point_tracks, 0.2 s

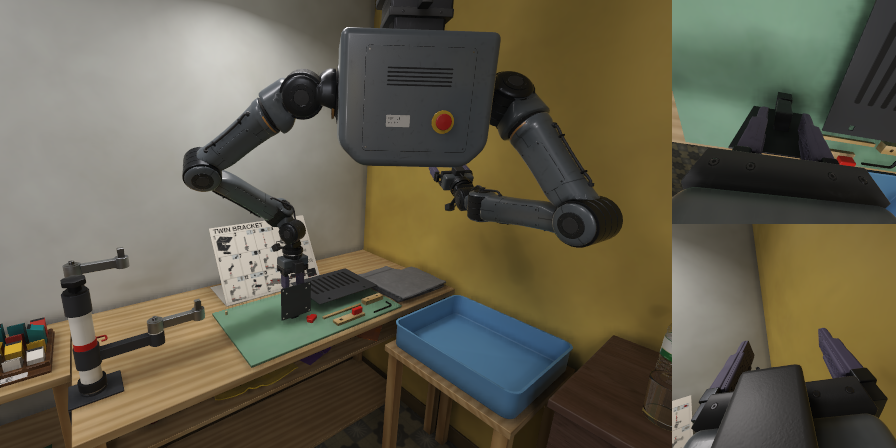R 389 -205 1209, -9 -62 78, 100 -6 7, 94. L -148 226 1169, -3 97 26, 80 -13 59, 44. Base. Camera 1394, 2 -97 -26
0: (457.6, 182.8, 1.115)
1: (429.2, 165.8, 1.205)
2: (460.5, 164.3, 1.213)
10: (291.7, 255.9, 1.138)
11: (299.8, 286.5, 1.188)
12: (283.5, 291.1, 1.150)
base: (0.000, 0.000, 0.000)

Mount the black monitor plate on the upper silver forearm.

0: (457.5, 182.8, 1.115)
1: (429.2, 165.7, 1.205)
2: (460.4, 164.3, 1.213)
10: (291.6, 262.0, 1.143)
11: (299.7, 292.2, 1.193)
12: (283.5, 297.0, 1.155)
